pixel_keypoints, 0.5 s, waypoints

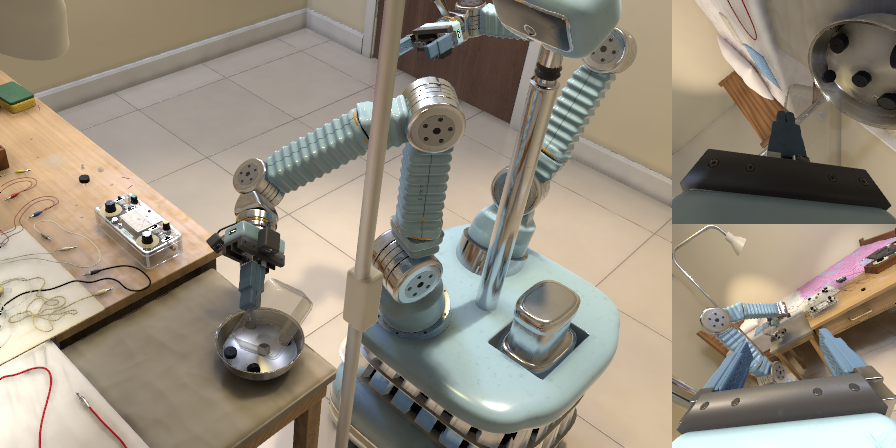R 158 -362 1577, -67 48 -57, -70 -13 71, 94. L -136 123 1189, -1 86 -51, 69 38 62, 0. Camera 1568, 7 -78 -62

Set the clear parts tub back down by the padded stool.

R606214500595241500553244500 L439509439427623469420620469
